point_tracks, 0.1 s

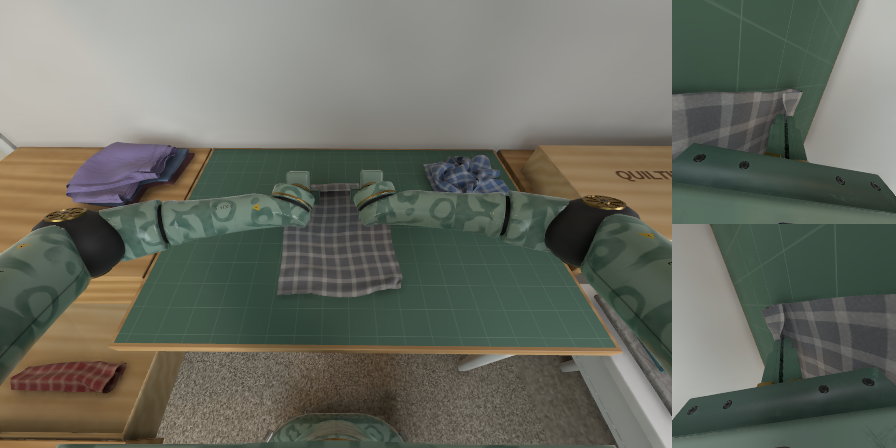R 77 -91 660, 0 -27 96, 0 96 27, 2. L -82 -88 658, 1 -27 96, 1 -96 -27, 2. Base. Head 0 52. Camera 1282, 0 -62 -78
0: (370.5, 195.9, 0.544)
1: (364.5, 184.2, 0.657)
2: (364.2, 192.5, 0.663)
10: (296.9, 197.4, 0.543)
11: (304.0, 185.4, 0.655)
12: (304.2, 193.7, 0.661)
base: (0.000, 0.000, 0.000)
head: (0.002, 0.901)

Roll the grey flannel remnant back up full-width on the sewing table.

0: (370.5, 195.8, 0.545)
1: (364.4, 184.5, 0.657)
2: (364.2, 192.1, 0.663)
10: (296.9, 197.9, 0.543)
11: (304.0, 186.1, 0.656)
12: (304.2, 193.7, 0.661)
head: (0.002, 0.902)
